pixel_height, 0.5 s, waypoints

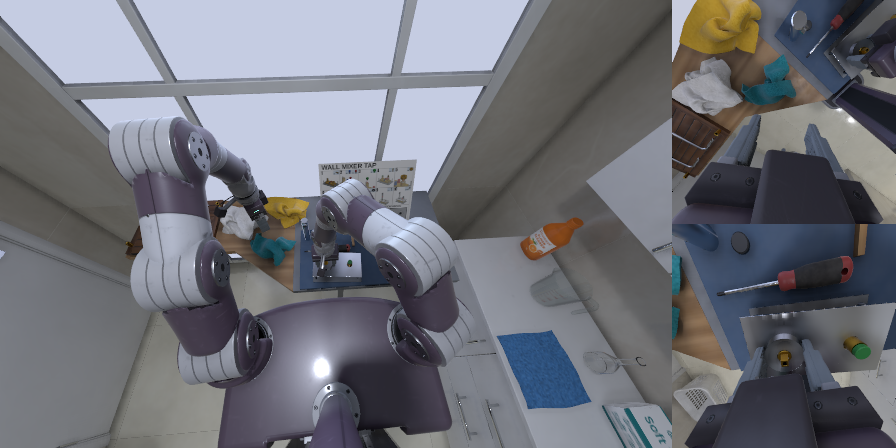R -39 834 348, -1 100 1, 100 0 7, 51. L -255 633 417, 1 100 -1, 56 -1 -83, 64. Base. Camera 923, 0 84 54, 100 0 0

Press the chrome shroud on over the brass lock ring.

R325262089500501500514 L260219289 B500500500
